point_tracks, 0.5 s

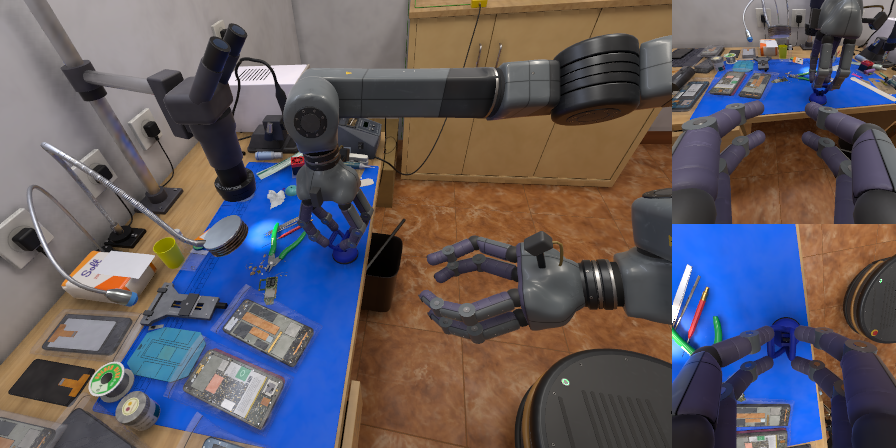R 7 22 666, 16 72 68, 92 14 -36, 24, tips 23 -21 173, 22 23 173, -22 18 172, -22 -24 174. L 157 96 500, -83 12 55, 33 -69 65, 51, tips 22 35 176, 22 -35 176, -22 -35 176, -22 35 176. Camera 547, -9 -71 -70
0: (328.2, 187.5, 0.585)
1: (328.5, 232.3, 0.674)
2: (348.5, 235.6, 0.658)
3: (0.023, -0.021, 0.173)
4: (0.022, 0.023, 0.173)
5: (-0.022, 0.018, 0.172)
6: (-0.022, -0.024, 0.174)
10: (527.6, 284.1, 0.435)
11: (440.3, 267.4, 0.523)
12: (434.5, 304.9, 0.478)
13: (0.022, 0.035, 0.176)
14: (0.022, -0.035, 0.176)
15: (-0.022, -0.035, 0.176)
16: (-0.022, 0.035, 0.176)

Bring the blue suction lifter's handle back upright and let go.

0: (325.4, 189.0, 0.591)
1: (331.7, 234.3, 0.676)
2: (344.8, 236.1, 0.664)
3: (0.022, -0.010, 0.169)
4: (0.022, 0.001, 0.165)
5: (-0.022, 0.002, 0.166)
6: (-0.022, 0.000, 0.164)
10: (527.1, 284.0, 0.435)
11: (440.0, 267.3, 0.524)
12: (434.1, 304.9, 0.478)
14: (0.022, -0.035, 0.175)
